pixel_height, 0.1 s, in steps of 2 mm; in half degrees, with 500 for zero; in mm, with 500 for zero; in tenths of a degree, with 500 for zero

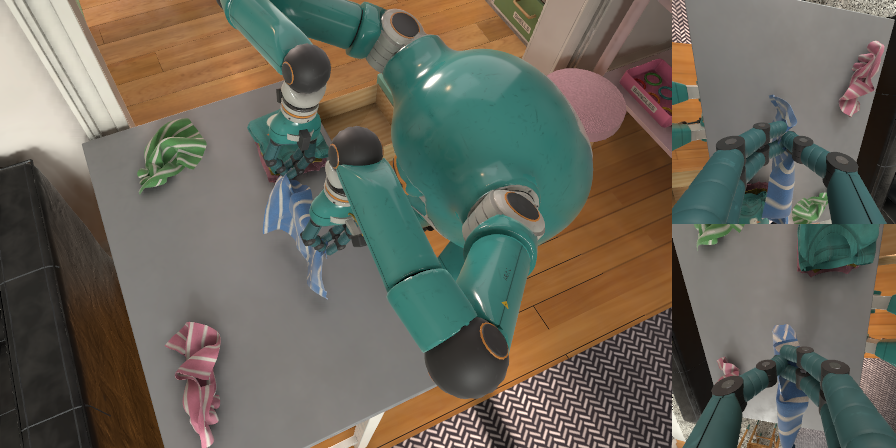R -78 803 577, -19 98 -8, 89 21 40, 0, tips 0 -5 145, 12 4 147, -12 2 146. L -5 805 420, -18 98 -9, -89 -20 -40, 0, tips 0 6 145, 12 -5 147, -12 -5 146. Base. Camera 1740, 2 87 50, 100 -2 0

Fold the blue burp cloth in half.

R286168469500500500500t500525484i500478487m500481489 L324243468500500500501t500477486i500520489m500519490
